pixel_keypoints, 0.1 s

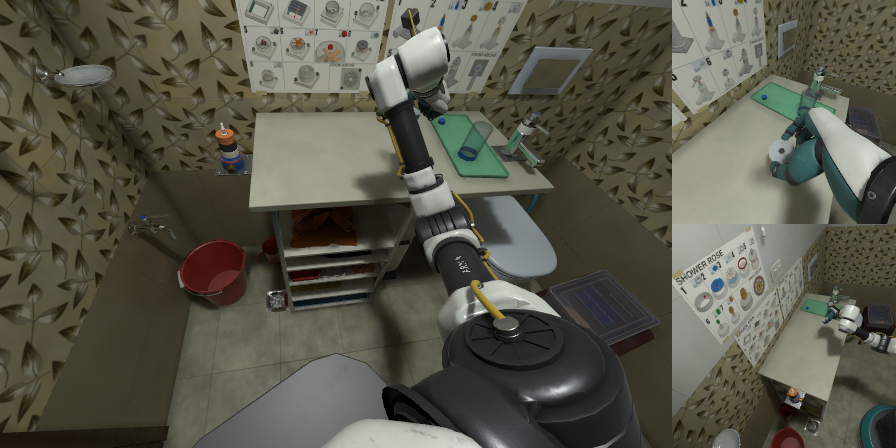R 196 -292 634, -24 11 97, 94 -21 26, 23, tips 15 21 124, 15 73 125, 6 45 63, -10 43 56, -22 41 51. Base. Head -34 45. Camera 474, 7 -62 -78

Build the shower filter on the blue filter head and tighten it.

R582278500548329496556325494t501514497i502486497m500500500r500500500l500500500 B500500500
